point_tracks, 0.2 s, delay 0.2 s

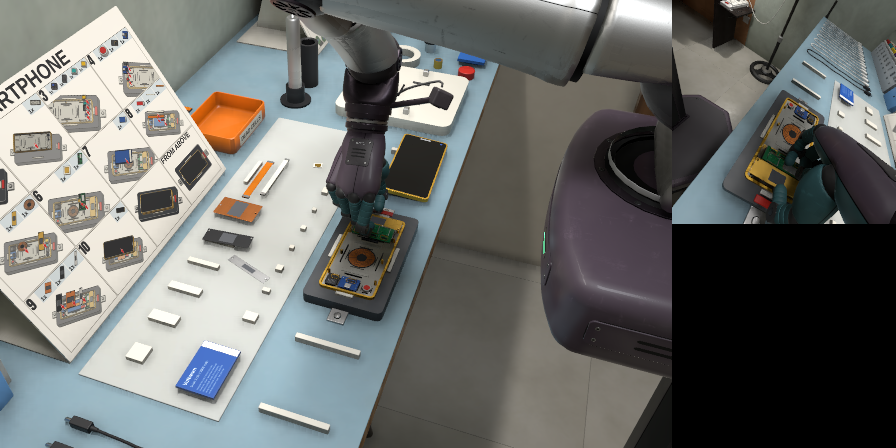R 56 -4 987, 14 71 69, -34 69 -64, 14, tips 18 27 107, 17 67 108, 7 43 70, -10 42 60, -21 39 55. Camera 674, 1 -75 -66
0: (363.9, 158.0, 0.904)
1: (376.1, 212.9, 0.998)
2: (369.2, 228.5, 0.976)
3: (0.018, 0.027, 0.107)
4: (0.017, 0.067, 0.108)
5: (0.007, 0.043, 0.070)
6: (-0.010, 0.042, 0.060)
7: (-0.021, 0.039, 0.055)

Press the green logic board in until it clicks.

0: (365.6, 160.1, 0.917)
1: (376.7, 216.0, 1.009)
2: (369.9, 231.2, 0.986)
5: (0.006, 0.044, 0.074)
6: (-0.010, 0.041, 0.063)
7: (-0.021, 0.039, 0.058)
